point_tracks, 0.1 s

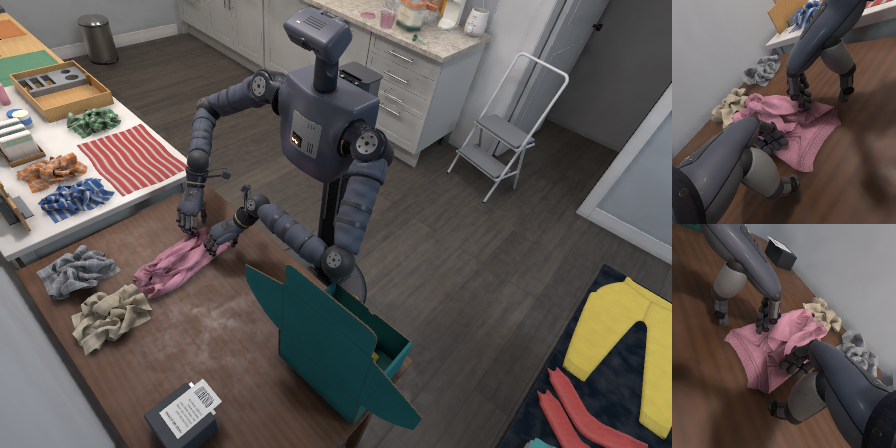R -468 7 1375, -5 75 66, -17 65 -74, 48, tips 15 16 124, 21 78 125, 4 79 125, -12 78 122, -28 80 109. L -374 71 1326, -19 65 73, 93 -12 35, 47, tips 15 -16 124, 21 -78 125, 4 -78 125, -13 -78 122, -28 -81 109. Base. Camera 1057, 11 -70 -71
0: (192.1, 197.5, 1.295)
1: (202.9, 218.8, 1.400)
2: (194.5, 231.7, 1.350)
3: (0.015, 0.016, 0.124)
4: (0.021, 0.078, 0.125)
5: (0.004, 0.079, 0.125)
6: (-0.012, 0.078, 0.122)
7: (-0.028, 0.080, 0.109)
10: (221.3, 220.8, 1.238)
11: (232.5, 243.1, 1.338)
12: (211.6, 246.0, 1.314)
13: (0.015, -0.016, 0.124)
14: (0.021, -0.078, 0.125)
15: (0.004, -0.078, 0.125)
16: (-0.013, -0.078, 0.122)
17: (-0.028, -0.081, 0.109)
base: (0.000, 0.000, 0.000)

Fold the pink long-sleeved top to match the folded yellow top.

0: (192.3, 198.9, 1.299)
1: (203.1, 220.1, 1.404)
2: (194.7, 233.0, 1.353)
3: (0.015, 0.015, 0.124)
6: (-0.012, 0.079, 0.122)
7: (-0.028, 0.081, 0.109)
10: (221.2, 222.0, 1.242)
11: (232.3, 244.2, 1.342)
12: (211.5, 247.1, 1.319)
13: (0.015, -0.015, 0.124)
16: (-0.013, -0.079, 0.122)
